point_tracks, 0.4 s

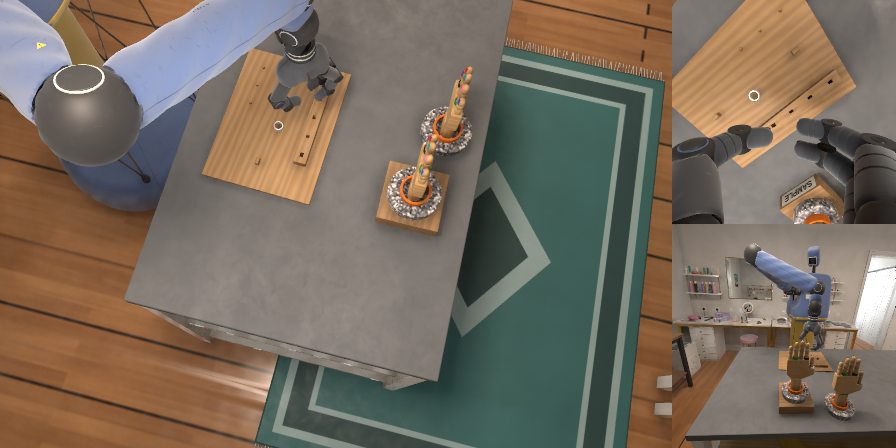R -65 -275 1334, 1 30 95, 85 -50 15, 26, tips 0 -24 159, 15 24 160, -15 24 160. Base. Camera 2147, 1 -29 -96
0: (301.6, 66.7, 1.220)
1: (296.0, 101.6, 1.331)
2: (314.0, 91.9, 1.337)
3: (0.000, -0.024, 0.159)
4: (0.015, 0.024, 0.160)
5: (-0.015, 0.024, 0.160)
base: (0.000, 0.000, 0.000)

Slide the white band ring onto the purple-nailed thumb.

0: (273.2, 85.4, 1.273)
1: (269.4, 117.3, 1.384)
2: (286.3, 106.9, 1.392)
3: (0.000, -0.025, 0.159)
